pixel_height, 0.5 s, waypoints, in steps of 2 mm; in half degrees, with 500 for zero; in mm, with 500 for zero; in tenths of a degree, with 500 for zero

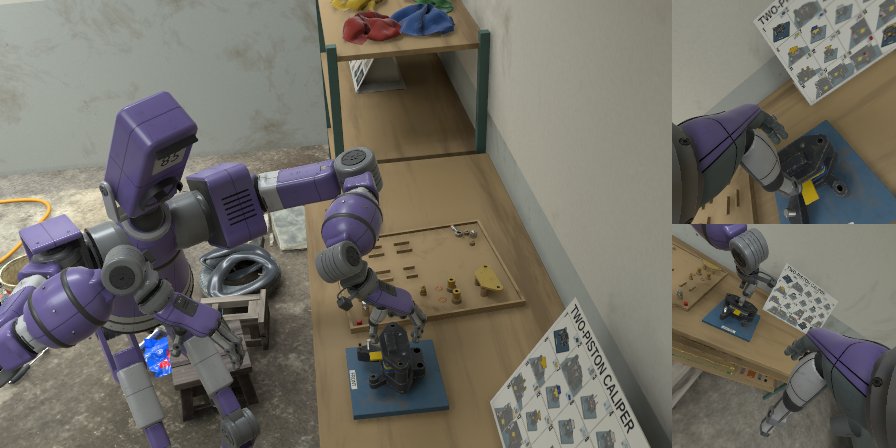R -298 925 1004, 1 100 0, 99 -1 -14, 96, tips 15 -12 123, 21 106 124, 4 106 125, -13 107 122. L 44 1066 1173, -1 100 2, -100 -1 -7, 66, tips 14 -5 124, 23 -86 125, 6 -86 126, -10 -42 58. Base. Camera 2014, -4 55 83, 100 7 0

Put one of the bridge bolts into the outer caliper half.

R207352545 L395332479500500500502t501498500i500499500m500499500r500501507 B500500500
